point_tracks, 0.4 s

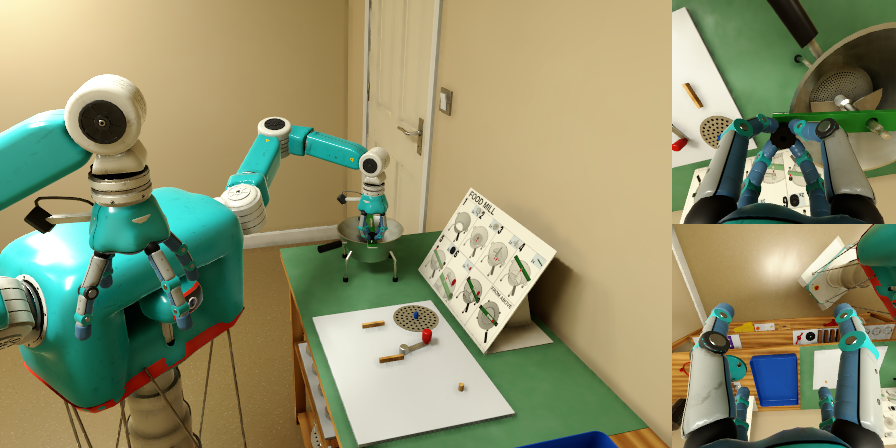R -223 86 609, 0 91 42, 58 -34 74, 126, tips 0 -73 123, 72 0 123, 0 72 123, -72 0 123. L 103 29 1497, 0 91 42, -68 -31 67, 19, tips 0 16 123, 17 0 122, 0 -17 122, -16 0 123. Base. Camera 830, 0 -91 -42
0: (123.6, 201.1, 0.558)
1: (82.1, 328.8, 0.555)
2: (191.0, 271.4, 0.663)
3: (0.000, -0.073, 0.123)
4: (0.072, 0.000, 0.123)
5: (0.000, 0.072, 0.123)
6: (-0.072, 0.000, 0.123)
10: (372.7, 193.8, 1.447)
11: (366.5, 231.1, 1.511)
12: (376.6, 235.6, 1.484)
13: (0.000, 0.016, 0.123)
14: (0.017, 0.000, 0.122)
15: (0.000, -0.017, 0.122)
16: (-0.016, 0.000, 0.123)
base: (0.000, 0.000, 0.000)

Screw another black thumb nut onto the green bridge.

0: (123.5, 201.1, 0.558)
1: (82.0, 328.8, 0.555)
2: (190.9, 271.4, 0.663)
10: (372.4, 194.9, 1.449)
11: (368.0, 232.9, 1.508)
12: (374.3, 235.7, 1.491)
13: (0.001, 0.000, 0.114)
14: (-0.003, -0.001, 0.112)
15: (0.003, 0.006, 0.109)
16: (0.009, -0.001, 0.107)
